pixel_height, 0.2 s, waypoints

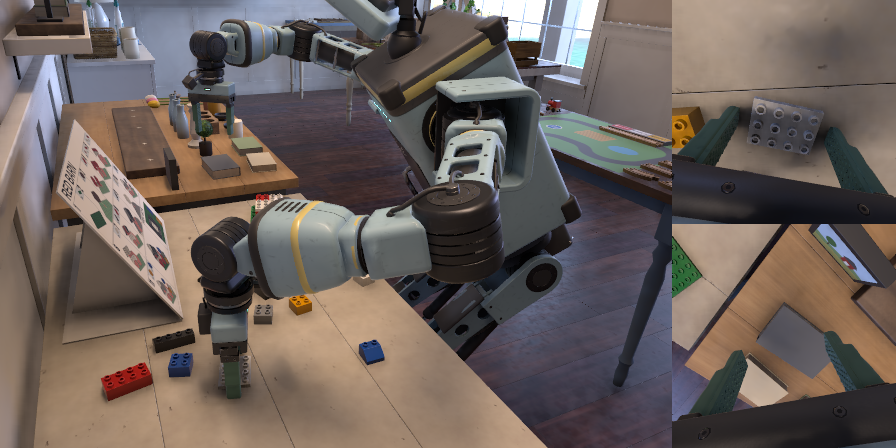R -312 382 1340, -1 100 -1, -98 0 19, 77. L -140 549 613, 0 100 1, 14 1 -99, 86. Base. Camera 561, 1 44 90, 100 -3 0

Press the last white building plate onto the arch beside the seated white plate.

R213127179 L234366013500500500460
